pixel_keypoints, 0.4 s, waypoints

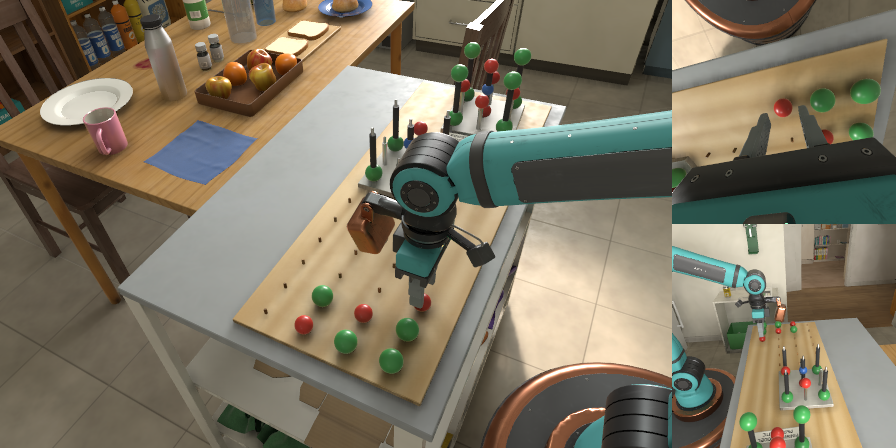R 135 99 789, 7 72 69, -48 64 -61, 40. Camera 689, -7 -72 -69

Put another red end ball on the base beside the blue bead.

R588537534591593530578634531
